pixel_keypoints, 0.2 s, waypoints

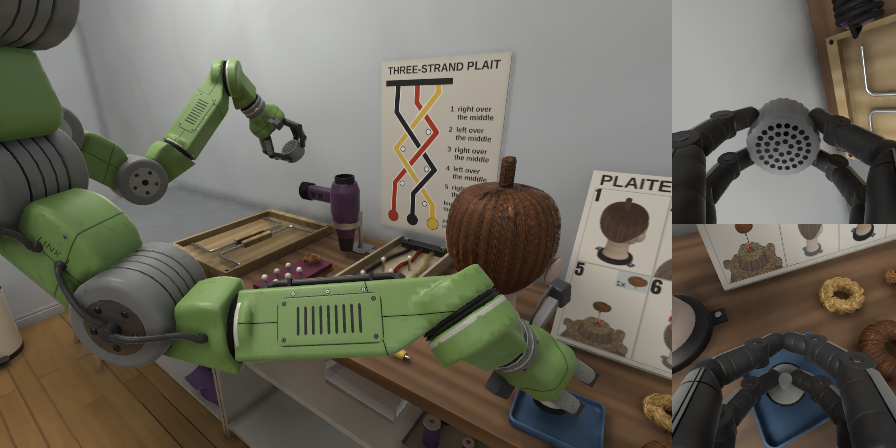R 285 195 473, 69 45 56, 48 29 -83, 0, tips 18 -6 145, 18 6 145, -18 12 147, -18 -10 147. L -124 -208 1034, 50 52 69, -65 76 -9, 38, tips 19 27 145, 18 -28 146, -18 -28 146, -18 27 146. Base. Camera 419, -4 -94 -35

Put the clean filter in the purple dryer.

R639644560680683536693697536t500502500i500498499m500494498r500507497 L428342500450396501460379499t498473489i504539483m504539483r504462482 B500500500
